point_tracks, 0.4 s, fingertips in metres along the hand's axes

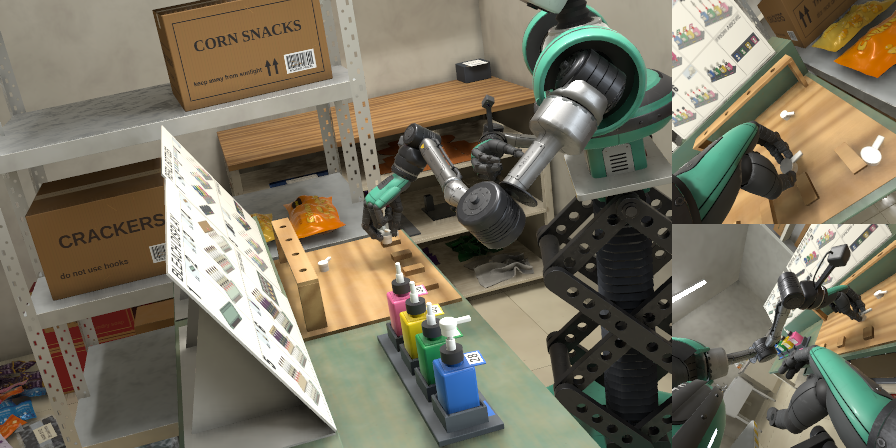R 372 -140 1716, 44 25 -86, -88 31 -37, 51, tips 15 14 124, 24 80 126, 6 80 125, -10 40 66, -21 39 60. L 111 19 1744, 17 93 34, 98 -21 8, 16, tips 15 -31 124, 23 -62 125, 6 -64 125, -9 -40 61, -21 -40 55. Base. Camera 707, -17 -92 -34
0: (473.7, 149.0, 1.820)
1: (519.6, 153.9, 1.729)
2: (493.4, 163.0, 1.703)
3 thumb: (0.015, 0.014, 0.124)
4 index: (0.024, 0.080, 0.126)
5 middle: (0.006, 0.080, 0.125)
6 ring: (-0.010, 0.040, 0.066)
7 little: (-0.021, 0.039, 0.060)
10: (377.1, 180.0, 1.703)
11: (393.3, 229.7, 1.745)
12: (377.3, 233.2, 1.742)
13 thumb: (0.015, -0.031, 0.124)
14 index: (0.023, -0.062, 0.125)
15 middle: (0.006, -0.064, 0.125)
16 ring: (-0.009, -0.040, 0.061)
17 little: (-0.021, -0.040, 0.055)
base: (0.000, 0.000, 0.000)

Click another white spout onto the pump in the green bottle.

0: (473.8, 149.1, 1.819)
1: (519.8, 154.0, 1.729)
2: (493.6, 163.1, 1.703)
3 thumb: (0.015, 0.013, 0.124)
5 middle: (0.006, 0.079, 0.125)
10: (379.8, 169.6, 1.586)
11: (393.6, 224.5, 1.624)
12: (383.6, 225.5, 1.629)
13 thumb: (0.016, -0.043, 0.121)
14 index: (0.023, -0.058, 0.124)
15 middle: (0.006, -0.059, 0.123)
16 ring: (-0.010, -0.041, 0.057)
17 little: (-0.021, -0.040, 0.053)
